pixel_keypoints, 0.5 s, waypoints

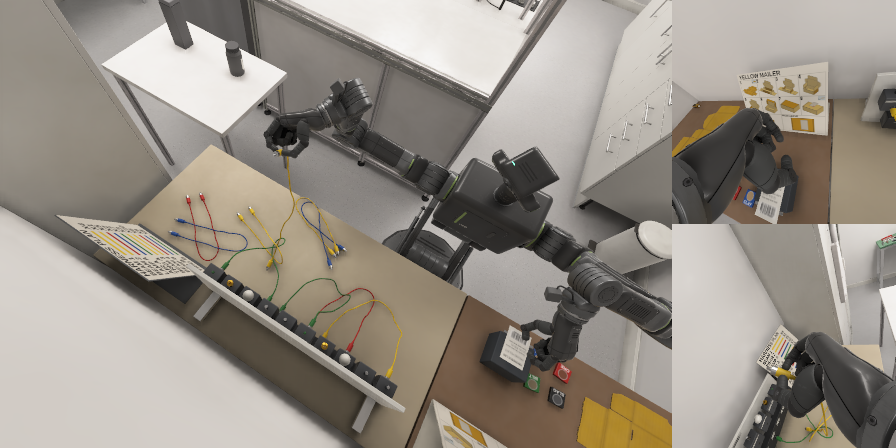R -136 -160 736, -42 90 3, -90 -43 11, 2, tips 18 34 107, 18 57 109, 7 46 63, -11 44 55, -22 42 50. L 466 302 777, -37 42 83, -5 -90 43, 12, tips 17 -28 106, 17 -66 108, 7 -43 74, -10 -40 66, -22 -39 59. Base. Camera 1105, 9 -44 -89

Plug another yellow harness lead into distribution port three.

R466290411439362398433358398t501510495i502490494m500500499r500500500l501499500 L734672500684668502689693498t500500500i500500500m500500500r500500500l500500500
